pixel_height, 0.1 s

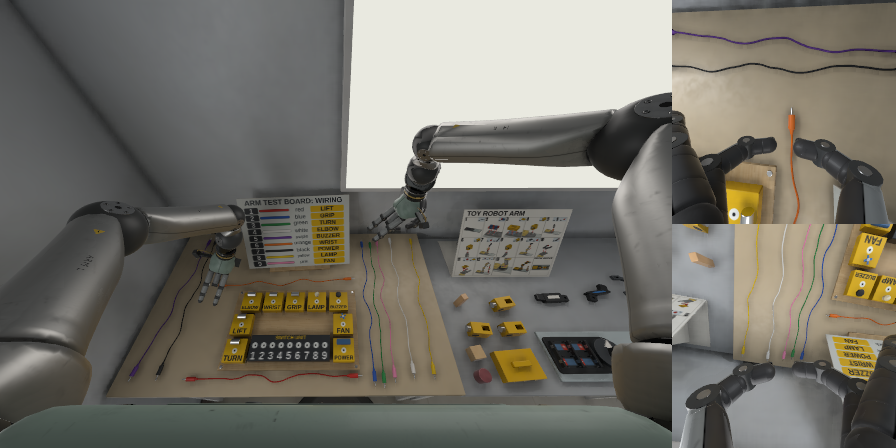R 214 557 462, 0 100 0, -97 0 -25, 16, tips 0 -18 129, 23 103 129, 0 16 130, -23 103 129. L -432 759 397, -44 89 -13, 0 14 99, 16, tips 0 19 129, 23 -103 129, 0 -15 130, -23 -103 129. Base. Head 0 49. Camera 843, 0 75 66, 100 0 0

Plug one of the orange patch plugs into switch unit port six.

R401228286t500501500i500500500m500500500r500500500 L222280055503496503501t500499500i500501500m500499500r500501500 B500500500 E501500
